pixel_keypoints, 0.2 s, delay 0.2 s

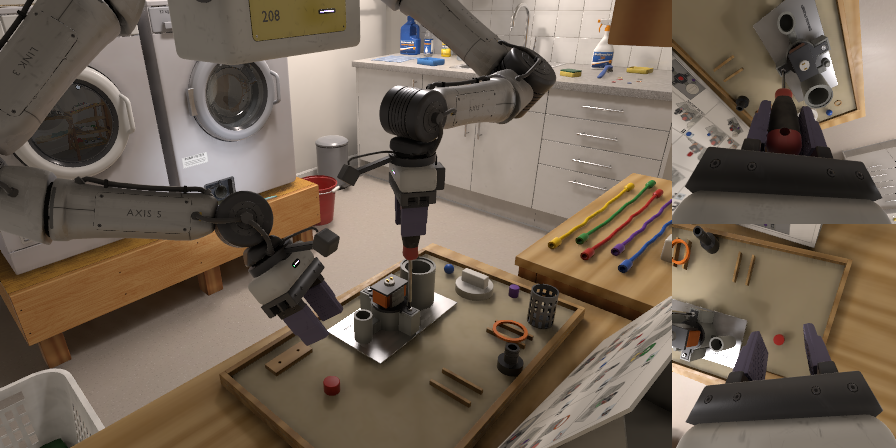R -21 132 667, 59 79 15, -35 42 -84, 46. L 118 -3 774, 4 90 44, -9 -44 90, 32. Base. Camera 570, -4 -90 -43

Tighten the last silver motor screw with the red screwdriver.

R431540500 L575390506576494484571502526 B500500500
